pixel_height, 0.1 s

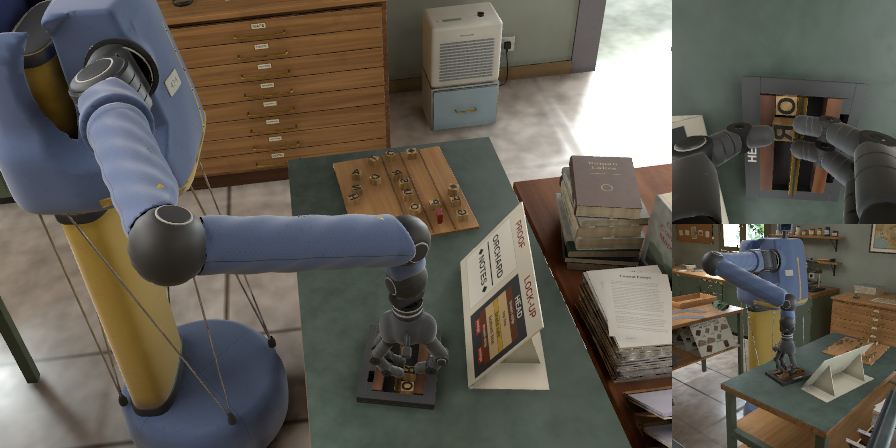R 60 1244 1000, 1 100 0, -98 1 17, 18, tips 0 -22 159, 15 19 160, -15 19 160. Camera 1289, -5 64 77, 100 7 0

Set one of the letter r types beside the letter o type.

R407370044500500500485t500502499i500497499m500497499
